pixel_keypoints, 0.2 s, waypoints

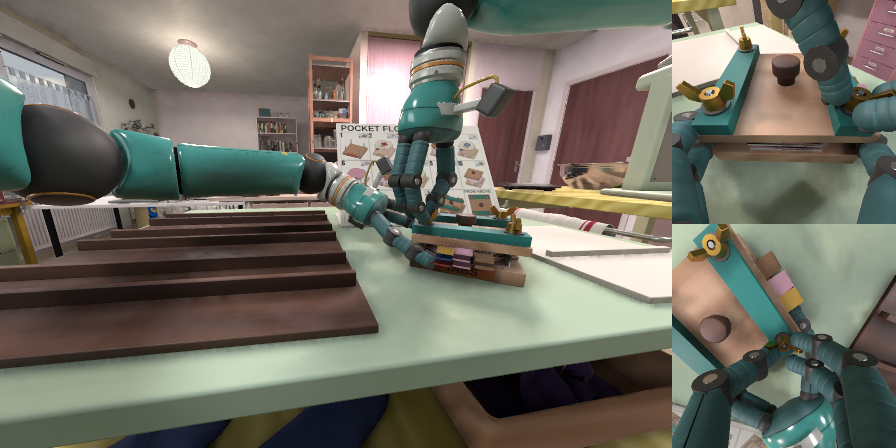R 118 -19 300, 0 97 23, -85 12 -51, 6, tips 0 -12 145, 12 14 147, -12 8 145. L 145 26 346, 82 50 -29, -46 27 -84, 118, tips 0 69 145, 12 -67 145, -12 -65 148. Base. Camera 926, 0 -97 -23

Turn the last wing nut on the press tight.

R595332504592476493581478514t500504499i500497499m500500500 L527470501587550523596508486t500469504i500512502m500531503 B500500500
